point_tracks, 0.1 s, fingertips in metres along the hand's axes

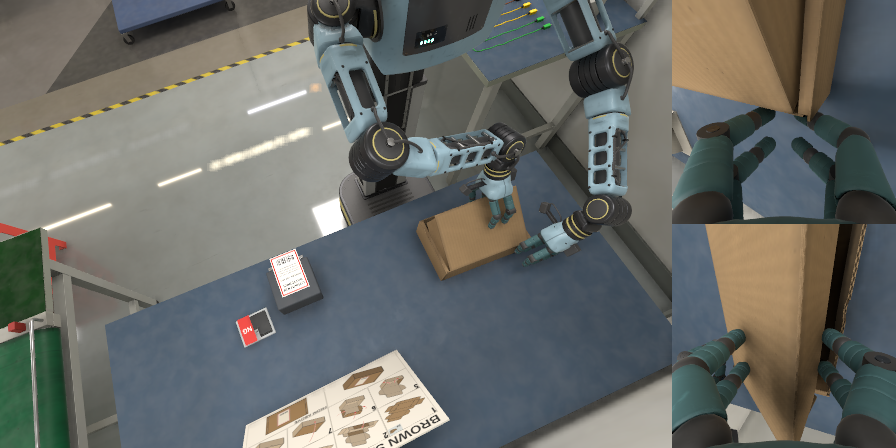R 399 -36 952, 17 64 75, -31 -69 65, 70, tips 19 -43 131, 19 43 131, -19 43 131, -19 -44 131. L 505 83 959, -38 51 77, 86 -12 50, 16, tips 19 16 131, 19 -16 131, -19 -16 131, -19 16 131. Base. Camera 1811, -7 -39 -92
0: (494.7, 175.7, 0.861)
1: (497.6, 221.1, 0.922)
2: (477.4, 198.3, 0.981)
3 thumb: (0.019, -0.043, 0.131)
4 index: (0.019, 0.043, 0.131)
5 middle: (-0.019, 0.043, 0.131)
6 ring: (-0.019, -0.044, 0.131)
10: (565.6, 232.1, 0.866)
11: (530.1, 253.3, 0.968)
12: (522.0, 255.6, 0.950)
13 thumb: (0.019, 0.016, 0.131)
14 index: (0.019, -0.016, 0.131)
15 middle: (-0.019, -0.016, 0.131)
16 ring: (-0.019, 0.016, 0.131)
base: (0.000, 0.000, 0.000)

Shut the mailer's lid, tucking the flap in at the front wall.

0: (490.4, 176.7, 0.879)
1: (491.2, 218.6, 0.948)
2: (474.9, 199.2, 0.996)
4 index: (0.019, 0.040, 0.131)
5 middle: (-0.019, 0.041, 0.131)
6 ring: (-0.019, -0.043, 0.131)
10: (565.7, 232.2, 0.866)
11: (530.2, 253.4, 0.968)
12: (522.1, 255.6, 0.950)
13 thumb: (0.019, 0.017, 0.131)
16 ring: (-0.019, 0.015, 0.131)
